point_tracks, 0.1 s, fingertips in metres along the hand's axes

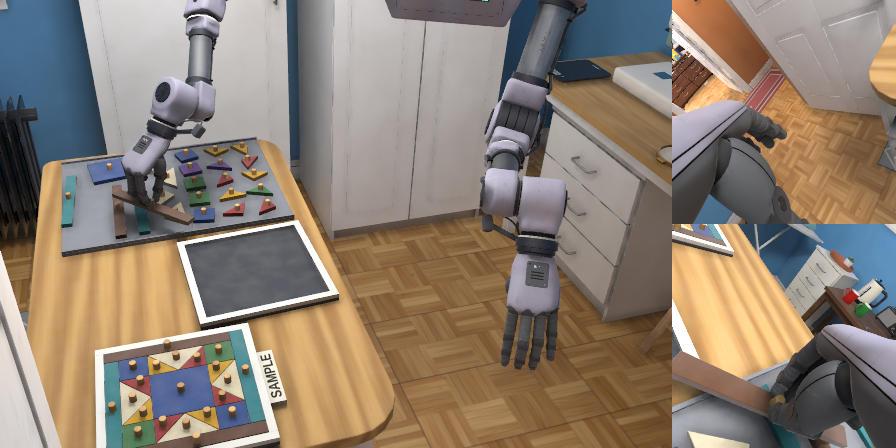R -397 -55 1524, -2 83 56, -64 42 -65, 4, tips 15 37 124, 21 58 126, 5 54 125, -12 41 60, -27 38 54. L 287 180 1151, -1 83 56, 21 -55 81, 96, tips 15 12 123, 26 -105 124, 5 -106 125, -16 -106 122, -40 -102 103. Base. Camera 894, 1 -83 -56
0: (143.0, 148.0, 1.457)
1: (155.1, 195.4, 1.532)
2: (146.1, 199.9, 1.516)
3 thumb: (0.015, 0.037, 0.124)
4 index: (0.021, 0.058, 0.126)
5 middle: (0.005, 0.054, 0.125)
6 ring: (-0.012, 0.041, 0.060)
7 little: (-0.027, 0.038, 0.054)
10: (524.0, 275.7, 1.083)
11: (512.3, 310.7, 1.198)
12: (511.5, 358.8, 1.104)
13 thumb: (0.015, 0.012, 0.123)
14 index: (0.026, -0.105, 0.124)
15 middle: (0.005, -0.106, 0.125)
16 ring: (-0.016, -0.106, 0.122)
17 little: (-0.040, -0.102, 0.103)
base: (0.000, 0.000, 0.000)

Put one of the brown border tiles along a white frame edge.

0: (159.8, 151.4, 1.448)
1: (169.8, 199.0, 1.522)
2: (163.5, 203.3, 1.508)
3 thumb: (0.015, 0.043, 0.123)
4 index: (0.021, 0.052, 0.124)
5 middle: (0.005, 0.053, 0.124)
10: (524.1, 275.7, 1.083)
11: (512.4, 310.7, 1.198)
12: (511.5, 358.8, 1.104)
